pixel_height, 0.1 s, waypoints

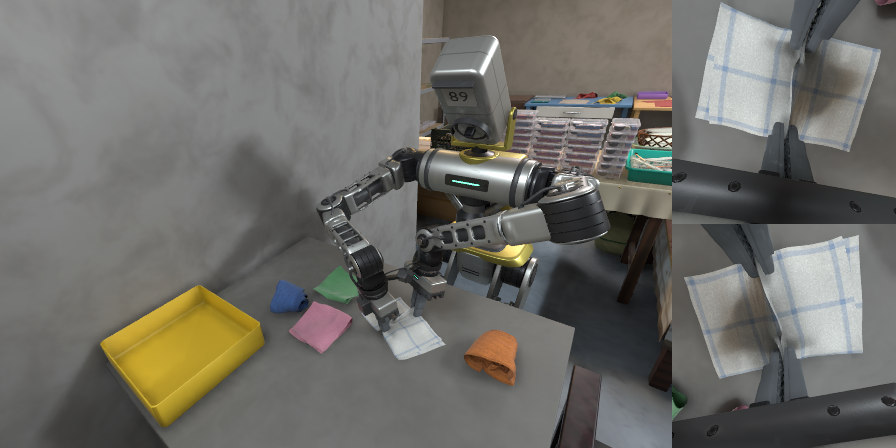R 69 608 614, 17 98 8, 42 0 -91, 3. L 159 607 657, -17 98 -7, -42 0 91, 3. Base. Camera 637, -4 45 89, 100 8 0

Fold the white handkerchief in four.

R382318048499500500501 L415304048499500500501 B500500500
